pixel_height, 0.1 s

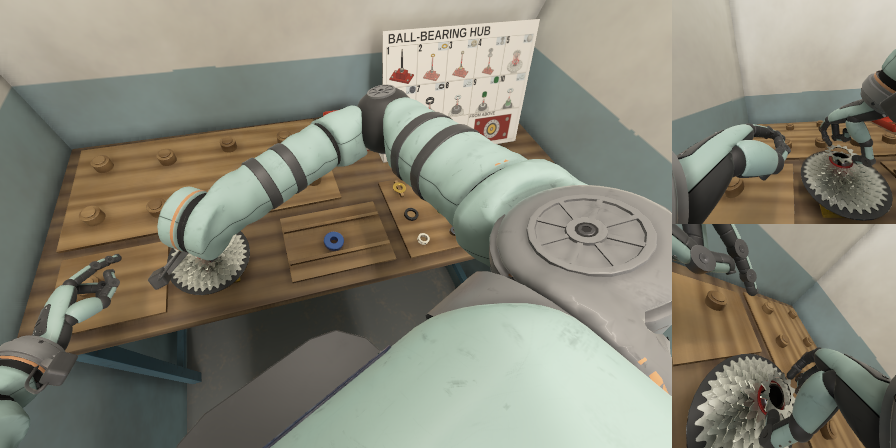R -222 480 254, 0 100 1, -68 0 74, 30, tips 13 11 91, 13 68 92, 5 38 53. L -295 442 152, 46 71 53, 61 18 -77, 0, tips 27 -66 80, 24 -92 102, 4 -34 54. Base. Camera 579, 4 84 54, 100 -5 0

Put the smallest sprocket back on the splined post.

R201245094499499500484t500507499i501492498m500500500 L126289137t500500500i500501500m500500500 B500500500
